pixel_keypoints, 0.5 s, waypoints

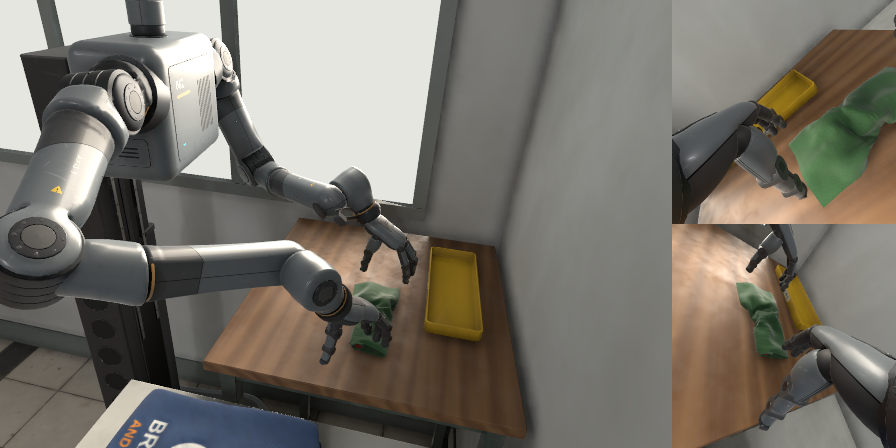R 26 225 834, -5 89 46, 78 -26 57, 96, tips 17 -11 122, 29 104 124, 6 105 125, -18 105 121. L 118 112 1061, -5 88 48, -95 -19 24, 87, tips 16 5 124, 28 -99 125, 6 -99 125, -17 -99 121. Base. Camera 651, 5 -88 -47

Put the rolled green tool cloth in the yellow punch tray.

R531583539497659571556659503t500499501i500500500r500499500 L554503500526561500570576499t500499500i500501500m500501500r500500500 B500500500
